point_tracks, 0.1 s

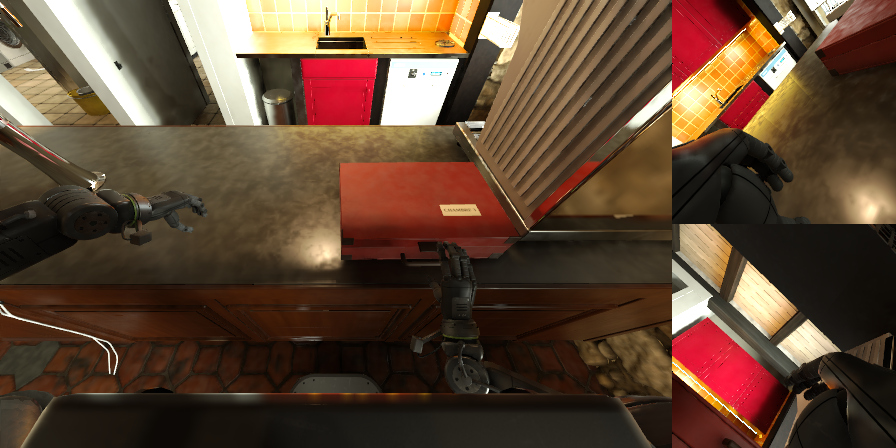R 220 86 491, 0 -57 82, 0 -82 -57, 81, tips 12 -10 103, 17 89 104, 4 89 105, -11 90 102, -24 88 86. L -341 -8 544, 7 48 87, -41 81 -41, 32, tips 13 -17 105, 17 -62 105, 3 -62 105, -10 -62 102, -23 -64 92. Base. Head 0 52. Camera 557, 0 -62 -79
0: (460.7, 311.6, 0.393)
1: (429.8, 278.0, 0.520)
2: (441.7, 245.0, 0.462)
3: (0.012, -0.010, 0.103)
4: (0.017, 0.089, 0.104)
5: (0.004, 0.089, 0.105)
6: (-0.011, 0.090, 0.102)
7: (-0.024, 0.088, 0.086)
10: (156.7, 189.4, 0.439)
11: (187.1, 228.5, 0.533)
12: (201.5, 211.1, 0.555)
13: (0.013, -0.017, 0.105)
14: (0.017, -0.062, 0.105)
15: (0.003, -0.062, 0.105)
16: (-0.010, -0.062, 0.102)
17: (-0.023, -0.064, 0.092)
base: (0.000, 0.000, 0.000)
head: (0.001, 0.906)

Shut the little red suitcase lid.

0: (460.4, 310.9, 0.394)
1: (429.6, 277.6, 0.521)
2: (441.4, 244.5, 0.463)
3: (0.013, -0.010, 0.103)
6: (-0.010, 0.090, 0.102)
10: (157.2, 189.2, 0.440)
11: (187.5, 228.2, 0.534)
12: (201.8, 210.8, 0.556)
13: (0.013, -0.016, 0.105)
14: (0.018, -0.062, 0.105)
17: (-0.024, -0.064, 0.092)
base: (-0.006, 0.000, 0.000)
